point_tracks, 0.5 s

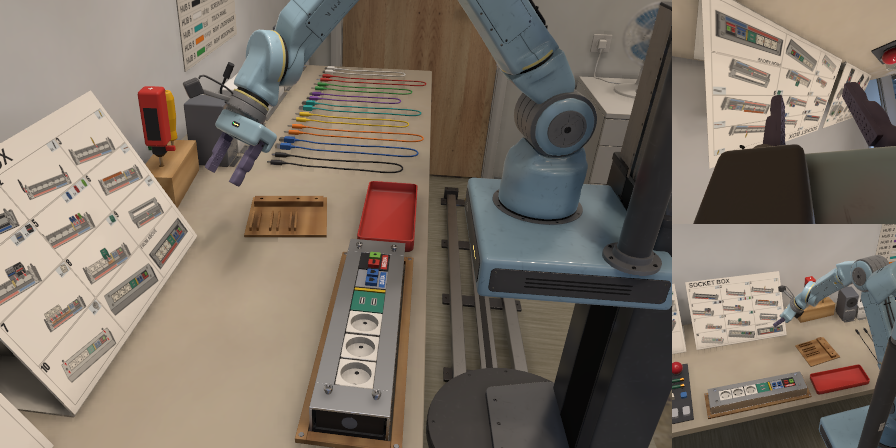R -192 -94 936, -49 87 -1, 67 37 -64, 58. Base. Camera 1405, 1 -87 -50
0: (251.1, 97.8, 0.937)
1: (201.2, 156.4, 0.961)
2: (227.8, 171.4, 0.911)
base: (0.000, 0.000, 0.000)

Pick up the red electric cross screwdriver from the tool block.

0: (248.4, 89.3, 1.001)
1: (194.3, 133.7, 1.033)
2: (207.2, 149.2, 0.973)
